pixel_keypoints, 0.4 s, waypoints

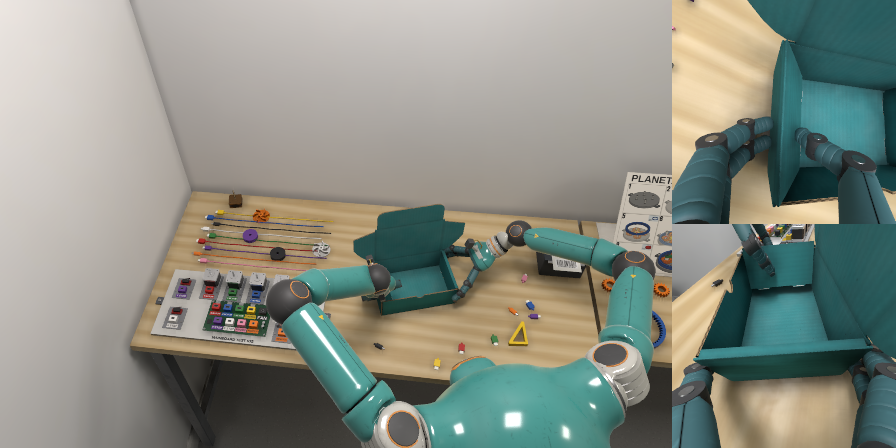R 322 148 1656, -76 52 38, -16 -72 67, 126, tips 0 -80 142, 12 80 142, -12 76 145. L 127 189 1619, 13 24 96, 96 -28 -6, 23, tips 0 20 144, 12 -19 146, -12 -21 146. Base. Camera 1406, -3 -65 -76

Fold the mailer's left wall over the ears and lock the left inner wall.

R645544500617606500602546500t500514506i500496502m500482505 L543598506545602507537604506t500492498i500506498m500507498 B500500500
